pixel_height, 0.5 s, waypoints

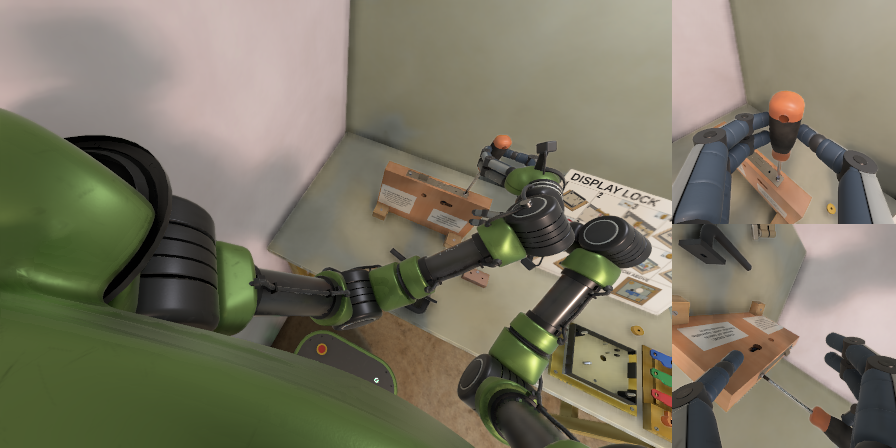R 356 593 329, -78 41 47, -56 -79 -24, 90, tips 0 -54 145, 12 53 147, -12 53 146. L 353 459 424, -15 34 93, 99 1 16, 25, tips 0 21 144, 12 -21 146, -12 -21 146. Base. Camera 825, 0 88 48, 100 0 0

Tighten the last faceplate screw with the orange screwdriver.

R480221232500500500499t500500500i500500500m500500500 L491154361500586501485t500472488i500525490m500525490 B500500500
